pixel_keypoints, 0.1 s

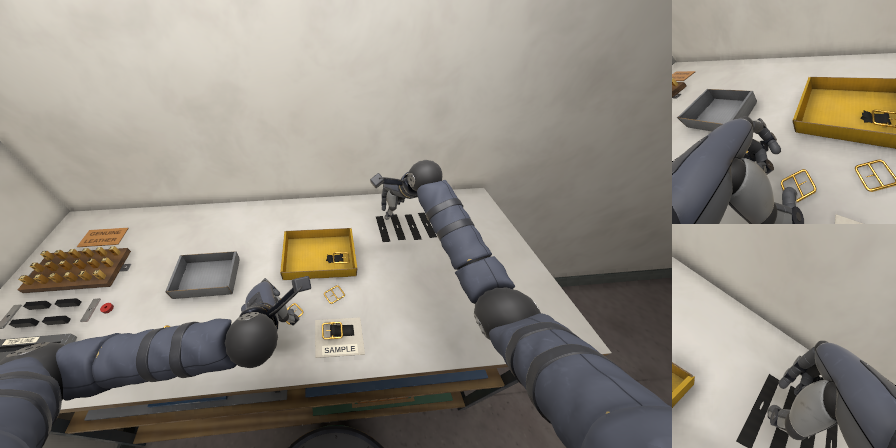R 150 -39 787, -10 72 69, -12 -70 71, 12, tips 15 27 124, 15 66 126, 7 43 74, -10 40 66, -21 39 60. L -116 184 600, 32 44 84, 64 55 -53, 27, tips 16 -17 107, 16 -76 108, 6 -43 74, -10 -40 66, -21 -39 59. Base. Head 0 46. Camera 620, 0 -69 -72

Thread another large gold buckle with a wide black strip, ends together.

R559433509549486510547475509t500499500i500501500m500501500r500500500l500500500 L419607500456634498443610504t500500500i500500500m500500499r500500499l500500500 B500500500
